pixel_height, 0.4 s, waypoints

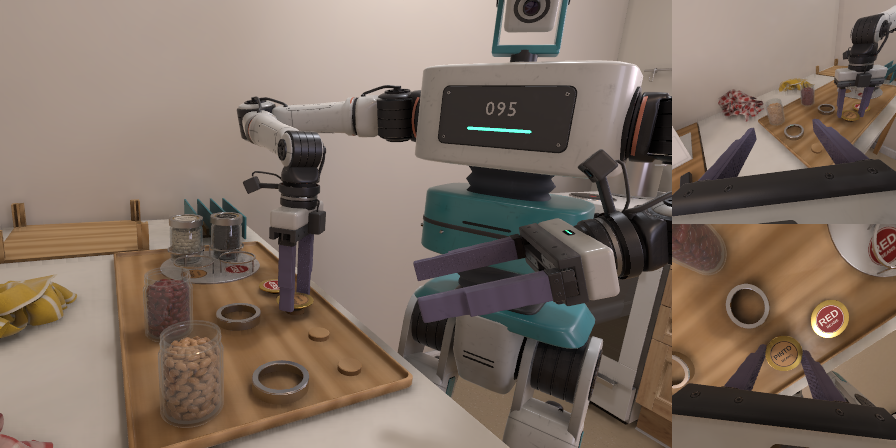R -55 312 715, 0 100 0, 31 0 95, 65. L 112 174 444, -93 34 13, 14 0 99, 104. Base. Camera 348, 1 24 97, 100 -6 0

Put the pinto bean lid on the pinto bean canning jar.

R287261111500492500490 L427285174 B500500500
